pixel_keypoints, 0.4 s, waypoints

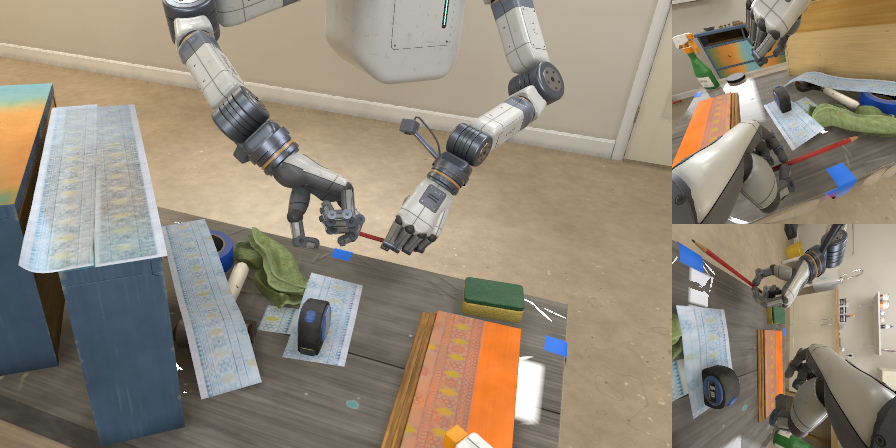R -8 36 832, 14 99 -10, 94 -10 33, 15, tips 18 26 107, 17 68 107, 6 43 75, -10 40 66, -21 39 60. L 87 38 1029, -46 68 58, 34 -47 82, 0, tips 17 -35 106, 19 -52 108, 6 -44 68, -10 -41 60, -21 -40 54. Camera 612, 4 -86 -51

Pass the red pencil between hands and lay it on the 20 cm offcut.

R527372554551484551565477560t500500499i500500500m500500500r500500501l500500500 L628420394608503413604517409t500498499i500502499m500500500r500500499l500500500
